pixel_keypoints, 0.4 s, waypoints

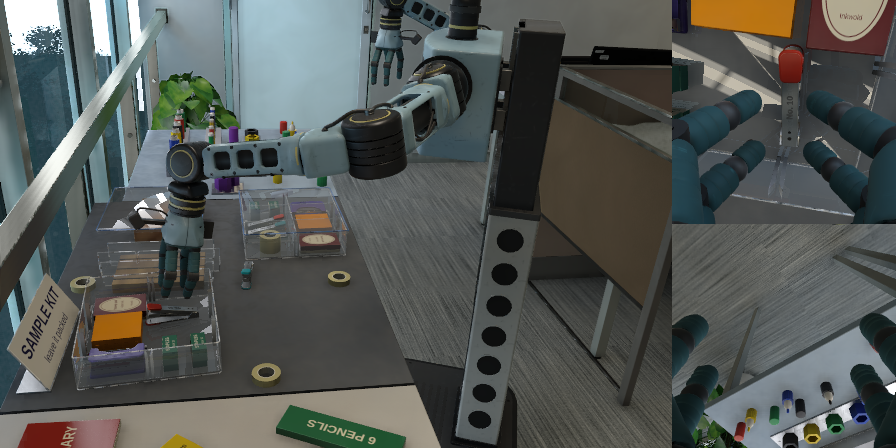R 145 -417 1826, -4 91 42, -41 37 -83, 90, tips 19 -53 131, 19 53 131, -19 53 131, -19 -53 131. L -279 106 1114, -20 94 26, -35 -32 88, 26, tips 19 21 131, 19 -21 131, -19 -20 131, -19 21 131. Base. Camera 1451, 4 -91 -42

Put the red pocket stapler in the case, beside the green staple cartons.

R552215500556275500543285500t500500500m500500500r500499500 L350527518339614518342631518i500500500m500500500r500500500 B500500500
